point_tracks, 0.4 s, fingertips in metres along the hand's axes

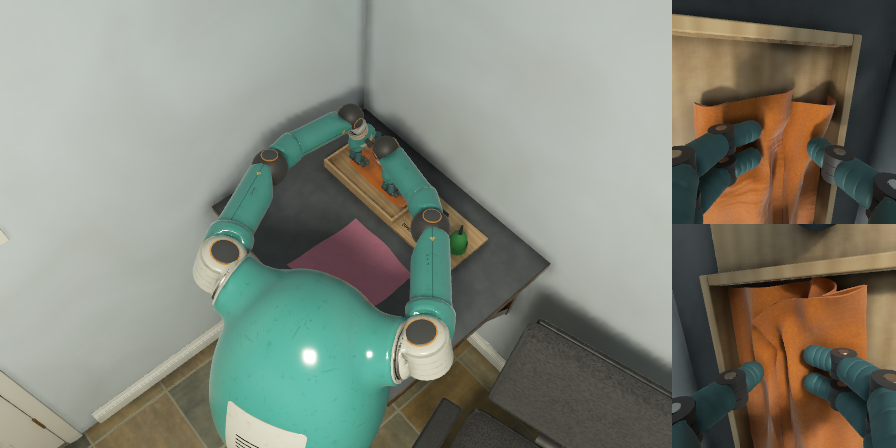R 199 -119 1883, 28 34 90, -72 69 -3, 30, tips 0 -24 145, 12 23 146, -12 23 146. L 106 -217 1949, 28 34 90, 72 -69 4, 34, tips 0 26 146, 12 -25 147, -12 -25 147. Base. Camera 1550, -2 -55 -83
0: (393.6, 166.2, 1.775)
1: (407.6, 177.3, 1.884)
2: (395.6, 188.7, 1.882)
3 thumb: (0.000, -0.024, 0.145)
4 index: (0.012, 0.023, 0.146)
5 middle: (-0.012, 0.023, 0.146)
10: (359.8, 134.8, 1.841)
11: (375.5, 146.7, 1.950)
12: (363.0, 158.8, 1.948)
13 thumb: (0.000, 0.026, 0.146)
14 index: (0.012, -0.025, 0.147)
15 middle: (-0.012, -0.025, 0.147)
base: (0.000, 0.000, 0.000)

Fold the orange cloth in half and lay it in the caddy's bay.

0: (393.2, 163.0, 1.746)
1: (404.5, 177.5, 1.856)
2: (392.0, 188.5, 1.850)
10: (355.7, 129.2, 1.815)
11: (369.1, 144.6, 1.926)
12: (356.0, 156.0, 1.919)
